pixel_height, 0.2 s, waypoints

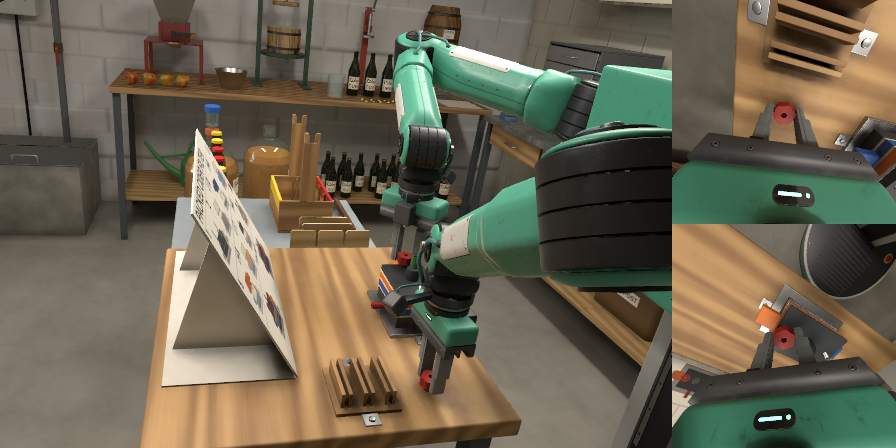R 175 431 891, 0 100 0, 81 0 -58, 30. L 195 507 645, 0 100 -2, -29 2 96, 30. Camera 529, 4 39 92, 99 -10 0

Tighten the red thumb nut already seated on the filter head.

R405255098501555500470 L430376021501500500490
